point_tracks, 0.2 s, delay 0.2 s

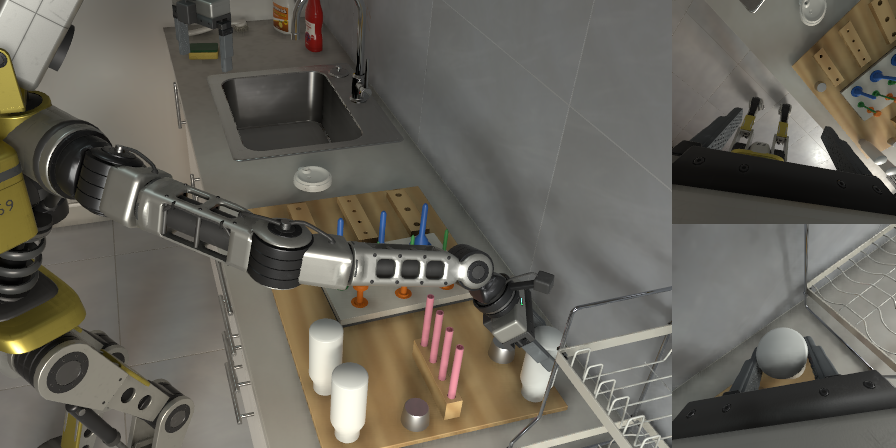R 342 201 1157, 68 65 33, -16 58 -80, 54. L -252 -323 1383, -2 81 59, 77 39 -51, 110. Base. Camera 949, 2 -81 -58
0: (502.0, 301.8, 1.117)
1: (545.3, 331.7, 1.187)
2: (548.7, 364.5, 1.128)
10: (198.8, -7.0, 1.313)
11: (227.6, 64.6, 1.350)
12: (181.9, 46.3, 1.416)
base: (0.000, 0.000, 0.000)

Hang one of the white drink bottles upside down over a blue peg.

0: (502.8, 298.4, 1.114)
1: (546.2, 328.8, 1.183)
2: (549.7, 361.0, 1.124)
10: (198.9, -6.9, 1.313)
11: (227.6, 64.6, 1.350)
12: (182.0, 46.3, 1.416)
